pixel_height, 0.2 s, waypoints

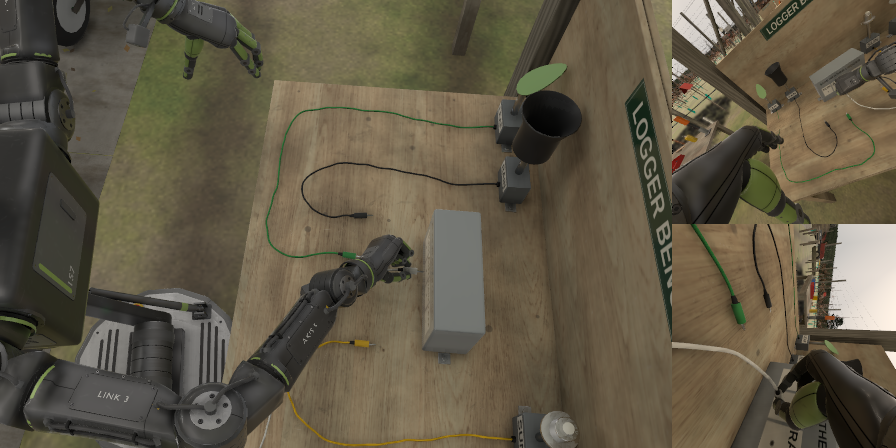R 146 1006 411, 73 68 -6, 11 -3 99, 1, tips 14 36 123, 16 59 125, 7 45 63, -10 43 56, -22 41 51. L -191 728 665, 0 100 0, -100 0 -8, 96, tips 15 12 123, 21 -106 124, 4 -106 125, -13 -107 122, -28 -104 102. Base. Camera 1074, 1 89 45, 100 -1 0

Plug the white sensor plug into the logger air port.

R410267067500499499499t501506498i501494498m500499500r500500500l501499501 L221070345500500500500 B500500500
